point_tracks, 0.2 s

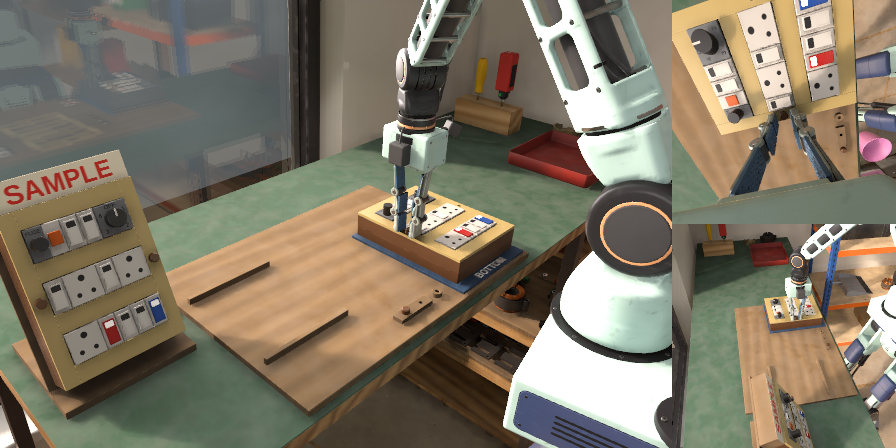R 132 -3 1079, -2 87 48, 71 35 -61, 23. Base. Camera 611, 2 -87 -49
0: (412.5, 160.6, 1.021)
1: (398.2, 217.5, 1.092)
2: (416.7, 225.7, 1.066)
base: (0.000, 0.000, 0.000)

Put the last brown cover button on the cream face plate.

0: (413.5, 156.9, 1.017)
1: (399.0, 214.1, 1.089)
2: (417.6, 222.3, 1.063)
